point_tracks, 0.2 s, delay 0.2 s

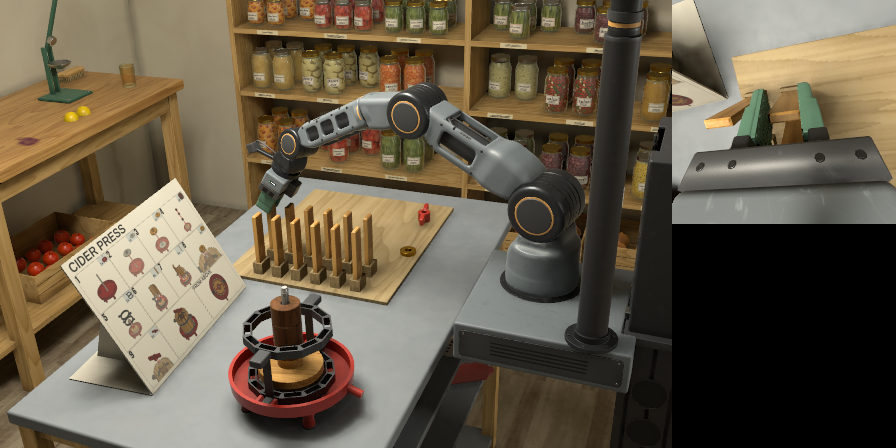R -162 -52 1966, -42 71 57, 40 -42 81, 29. Base. Camera 971, -5 -90 -44
0: (286.7, 163.8, 1.898)
1: (262.6, 205.3, 1.946)
2: (272.2, 197.1, 1.986)
base: (0.000, 0.000, 0.000)

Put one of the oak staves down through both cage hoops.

0: (286.4, 135.8, 1.862)
1: (261.9, 178.6, 1.910)
2: (269.8, 171.7, 1.946)
